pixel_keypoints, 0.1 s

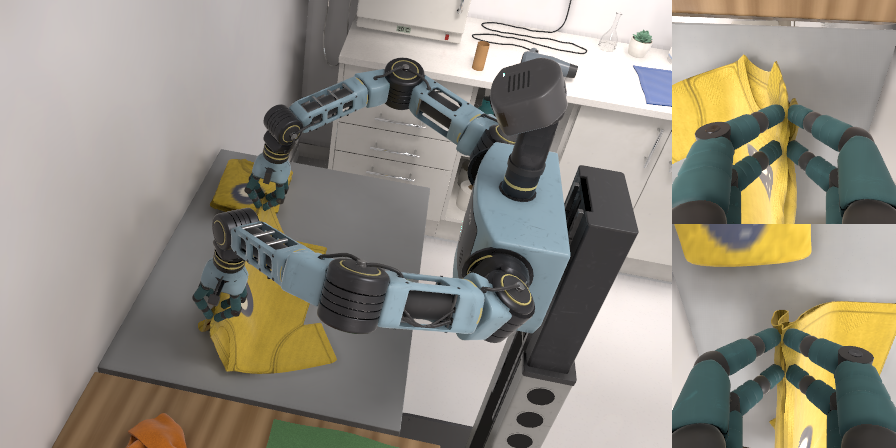R -171 -56 1627, -26 72 64, 95 31 3, 0, tips 19 -10 129, 19 7 128, -19 8 129, -19 -8 129. L -234 167 1352, -26 72 64, -95 -31 -4, 0, tips 18 10 129, 19 -7 128, -19 -8 129, -19 8 129. Base. Camera 1152, 10 -76 -64

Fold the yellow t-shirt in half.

R438403499424460499431463499t500526484i500465472m500464471r500537471 L391561499379622499385625499t500474484i500535472m500536471r500464471 B500500500
